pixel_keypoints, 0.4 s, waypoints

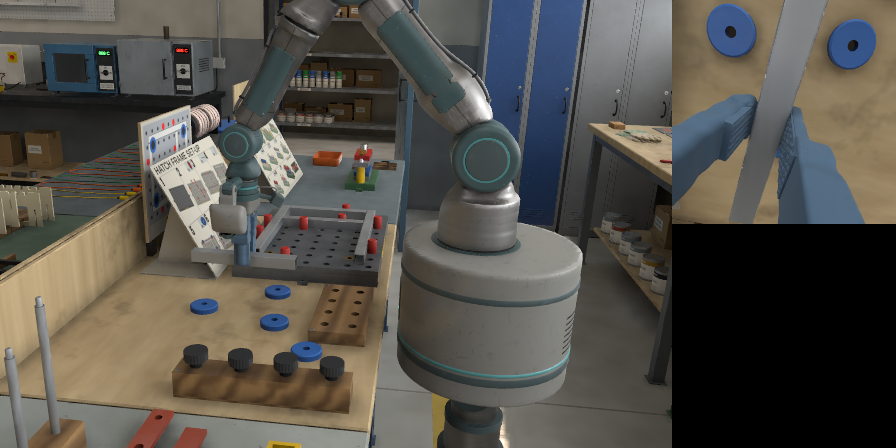R -195 73 1339, -3 95 30, -15 29 -94, 24. Base. Camera 598, 2 -95 -31

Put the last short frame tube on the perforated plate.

R453446591455517584452524594 B500500500
